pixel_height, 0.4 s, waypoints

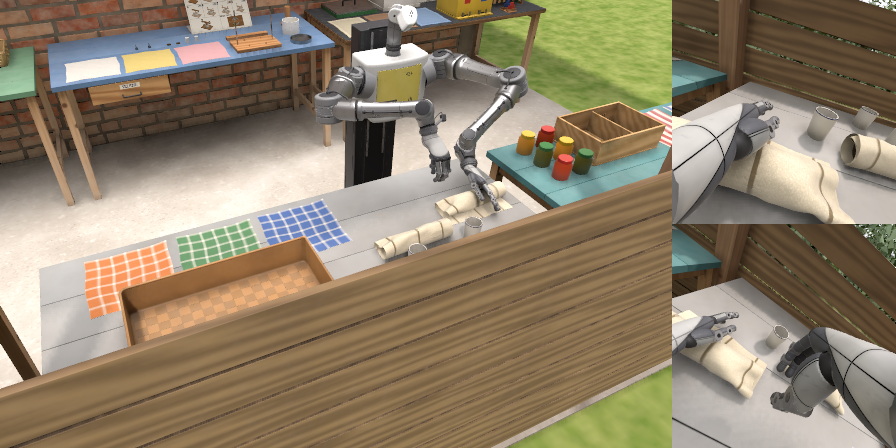R 370 1031 1585, 0 100 0, 42 0 -91, 32, tips 15 26 134, 25 75 135, 6 75 135, -11 76 131. L 492 1148 1575, -46 63 -63, -78 4 62, 40, tips 30 -104 101, 29 -155 104, 5 -166 110, -19 -154 108. Base. Camera 1188, 0 62 78, 100 0 0

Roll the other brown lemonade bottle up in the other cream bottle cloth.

R437173157t500500500i500501500r500500500 L466201040498500503501t500500501i500500500m500500500r500496496 B500500500
